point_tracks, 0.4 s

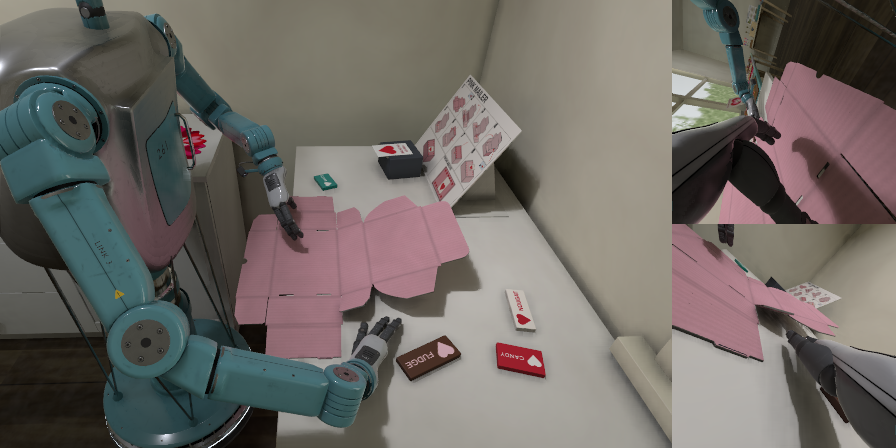R 70 287 825, 14 59 80, 50 -74 46, 30, tips 55 104 75, 27 143 97, 5 153 102. L -105 -9 1063, 47 68 56, -12 -58 81, 96, tips 15 20 118, 21 -114 120, 4 -114 120. Base. Camera 1446, 2 -79 -61
0: (365.5, 345.7, 0.729)
1: (364.3, 378.0, 0.814)
2: (375.7, 355.7, 0.836)
3: (0.055, 0.104, 0.075)
4: (0.027, 0.143, 0.097)
5: (0.005, 0.153, 0.102)
10: (268.2, 185.5, 0.996)
11: (293.4, 207.3, 1.110)
12: (295.3, 233.1, 1.017)
13: (0.015, 0.020, 0.118)
14: (0.021, -0.114, 0.120)
15: (0.004, -0.114, 0.120)
base: (0.000, 0.000, 0.000)

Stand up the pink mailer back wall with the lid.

0: (377.4, 332.8, 0.762)
1: (376.0, 363.9, 0.848)
2: (386.8, 342.9, 0.869)
4: (0.027, 0.144, 0.097)
10: (273.6, 210.0, 0.945)
11: (309.6, 225.2, 1.048)
12: (310.9, 254.3, 0.954)
13: (0.015, 0.020, 0.119)
14: (0.021, -0.113, 0.119)
